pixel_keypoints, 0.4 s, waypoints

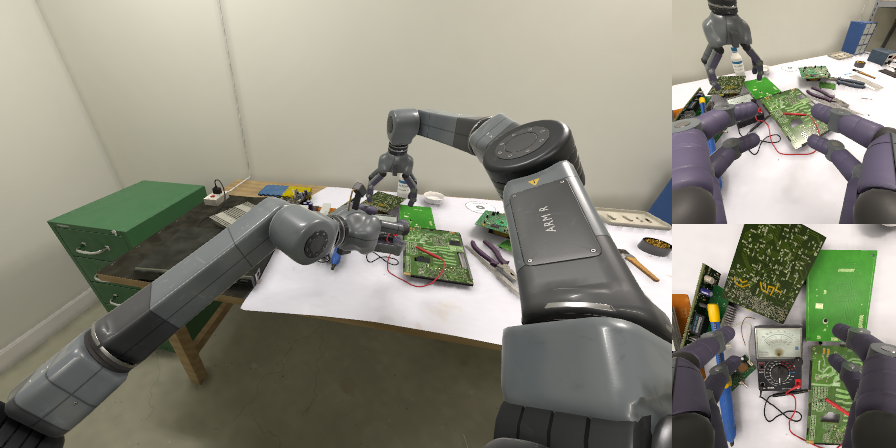R 196 -97 918, 2 73 68, 98 11 -15, 124, tips 22 -72 176, 22 71 176, -22 71 176, -22 -72 176. L 119 4 611, 66 -5 75, 72 36 -60, 63, tips 22 41 167, 22 -41 168, -22 -41 168, -22 41 168. Camera 505, 0 -86 -51

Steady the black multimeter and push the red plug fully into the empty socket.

R575400426541439430585455441t500500500i500500500m500500500r500500500 L518506500565511496533491503t500501500i500500500m500500500r500500500
